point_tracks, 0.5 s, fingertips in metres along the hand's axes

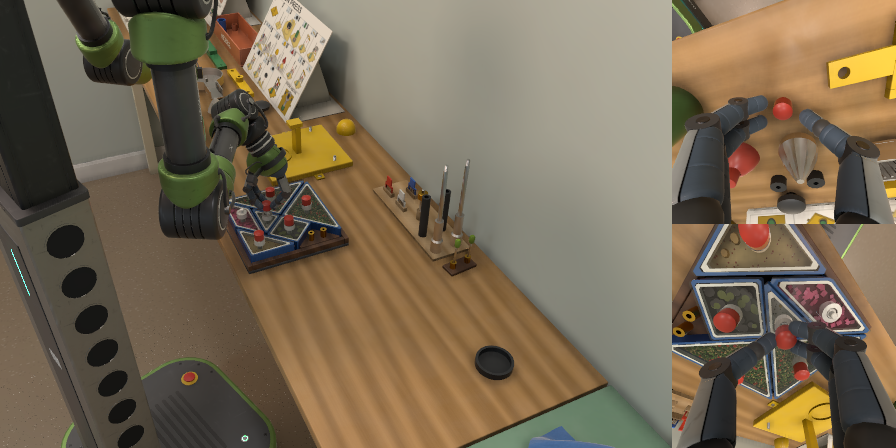R -157 -49 1483, -6 75 66, -96 -22 17, 11, tips 0 -15 144, 12 13 146, -12 12 146. L -430 -344 1951, 0 81 59, -7 -59 80, 33, tips 0 25 145, 12 -25 146, -12 -25 146. Base. Camera 1774, 0 -78 -62
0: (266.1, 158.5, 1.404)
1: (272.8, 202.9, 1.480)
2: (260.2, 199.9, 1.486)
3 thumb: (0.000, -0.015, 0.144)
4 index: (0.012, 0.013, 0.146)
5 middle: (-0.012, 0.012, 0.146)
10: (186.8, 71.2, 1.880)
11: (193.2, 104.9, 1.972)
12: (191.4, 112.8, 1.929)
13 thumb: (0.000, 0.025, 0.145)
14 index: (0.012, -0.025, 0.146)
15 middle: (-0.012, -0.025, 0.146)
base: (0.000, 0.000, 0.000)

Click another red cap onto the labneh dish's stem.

0: (266.7, 165.8, 1.415)
1: (271.1, 208.8, 1.492)
2: (262.9, 206.9, 1.496)
3 thumb: (0.000, 0.008, 0.134)
4 index: (0.012, -0.006, 0.136)
5 middle: (-0.012, -0.007, 0.137)
10: (187.3, 74.3, 1.886)
11: (193.7, 107.8, 1.978)
12: (191.9, 115.6, 1.936)
14 index: (0.012, -0.024, 0.147)
15 middle: (-0.012, -0.024, 0.147)
